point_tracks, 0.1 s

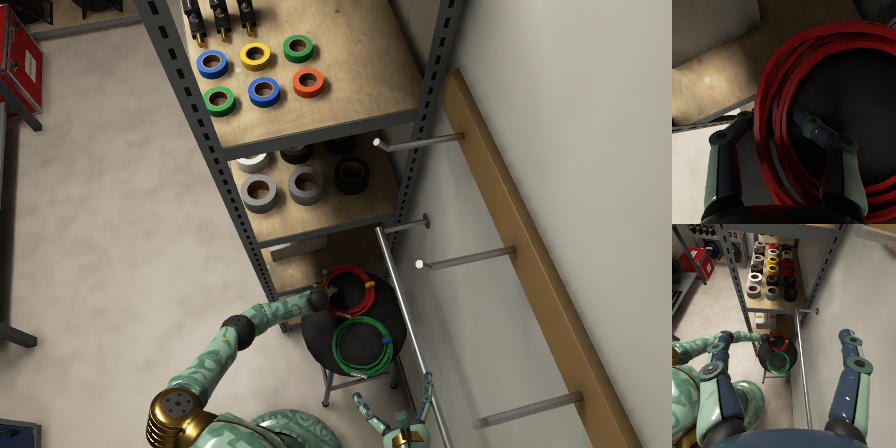R 76 219 644, -14 -58 80, 96 -29 -5, 83, tips 0 -50 96, 0 49 97. L -28 191 1509, 14 -12 98, 97 22 -12, 18, tips 0 13 95, 0 -16 95. Camera 1579, -1 -44 -90
0: (416.7, 477.9, 0.548)
1: (355.2, 398.2, 0.647)
2: (429.6, 376.9, 0.641)
3: (0.000, -0.050, 0.096)
4: (0.000, 0.049, 0.097)
10: (319.2, 294.2, 1.391)
11: (332.0, 285.6, 1.507)
12: (320.0, 282.8, 1.512)
13: (0.000, 0.013, 0.095)
14: (0.000, -0.016, 0.095)

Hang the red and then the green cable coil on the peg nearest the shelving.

0: (416.7, 477.9, 0.548)
1: (355.2, 398.1, 0.647)
2: (429.6, 376.8, 0.642)
10: (317.3, 292.4, 1.363)
11: (329.0, 283.3, 1.478)
12: (321.6, 281.5, 1.482)
13: (0.000, -0.020, 0.066)
14: (0.000, 0.026, 0.049)
